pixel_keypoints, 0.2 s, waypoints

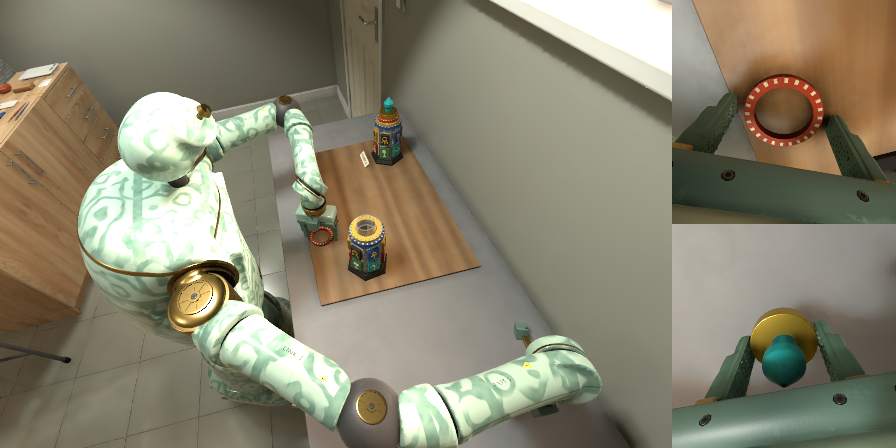R 351 343 608, 10 63 77, 98 -21 4, 58. L -46 33 958, 10 62 78, 97 12 -22, 87. Base. Camera 787, -11 -62 -78

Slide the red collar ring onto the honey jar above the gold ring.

R698735499657761500690749499 L478478502501518502468512502 B500499500
